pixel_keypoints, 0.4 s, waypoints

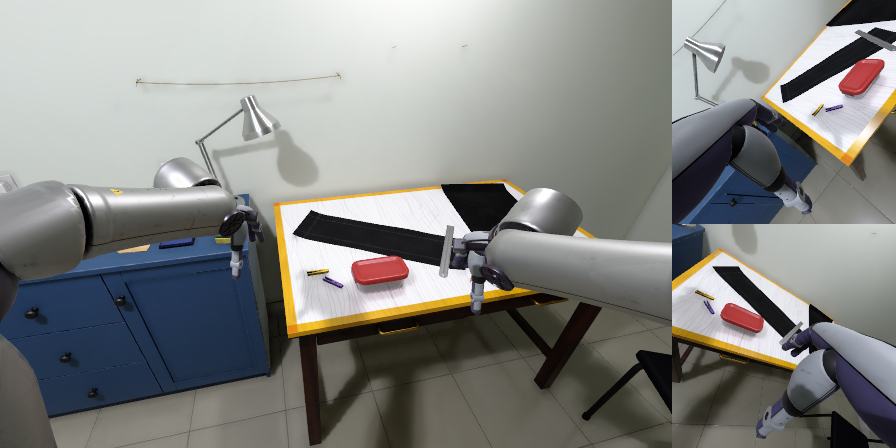R 264 116 636, 0 84 55, 12 -54 83, 106, tips 17 -12 136, 28 115 137, 6 116 138, -11 33 94. L -196 64 701, 0 84 55, -12 54 -83, 106, tips 17 12 136, 28 -115 137, 6 -116 138, -18 -116 134. Camera 1464, 0 -84 -55

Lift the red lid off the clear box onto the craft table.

R646512500t500500500r500498495 L417475534418570534434519529
